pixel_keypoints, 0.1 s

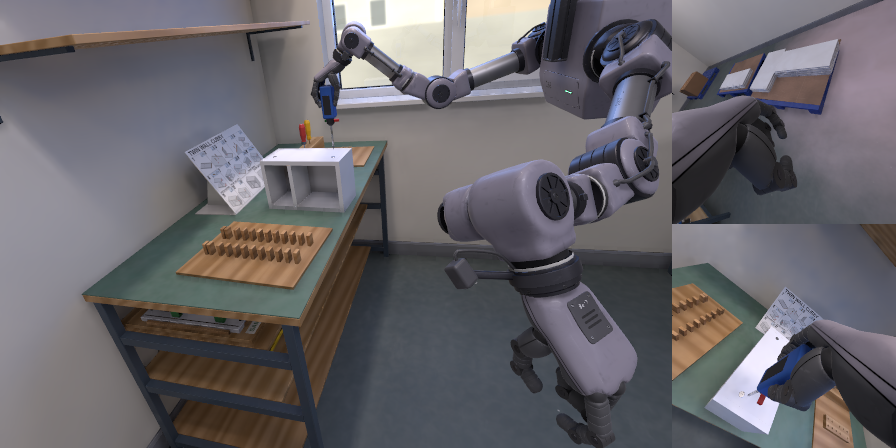R -28 -414 1259, 11 87 48, -96 -3 28, 36, tips 17 23 124, 23 73 125, 5 73 125, -13 73 122, -33 69 109. L 227 194 393, 4 82 57, -48 -49 73, 14, tips 15 -26 108, 23 -66 109, 5 -44 74, -11 -40 66, -27 -37 59. Base. Camera 1417, -11 -88 -47

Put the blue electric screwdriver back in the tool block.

R495258534505311534493313530t503538485i499477493m500491498r499494499l500501500 L748661504698752500723786508t500500500i500500500m500500500r500500499l500500499 B500500500
